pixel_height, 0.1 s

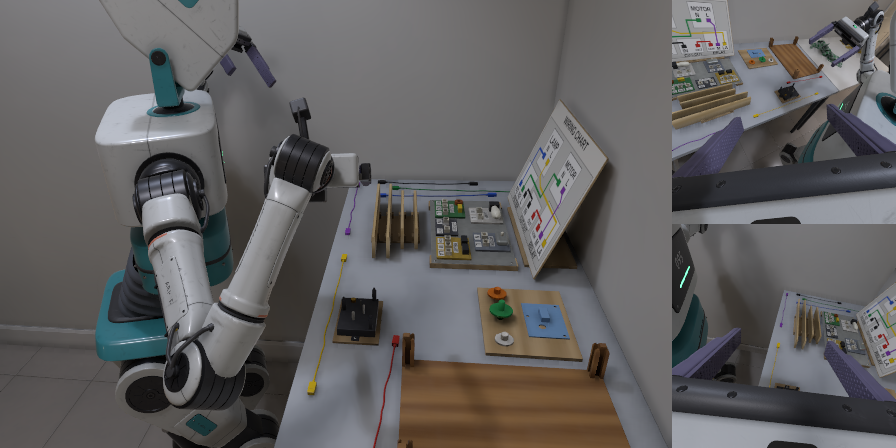R -36 376 872, 8 47 88, 100 -1 -8, 128. L -212 278 1280, 48 58 -66, -53 -40 -75, 128. Base. Camera 699, -2 47 88, 100 5 0

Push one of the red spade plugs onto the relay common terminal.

R327183315499504500496 L250074421 B500500500
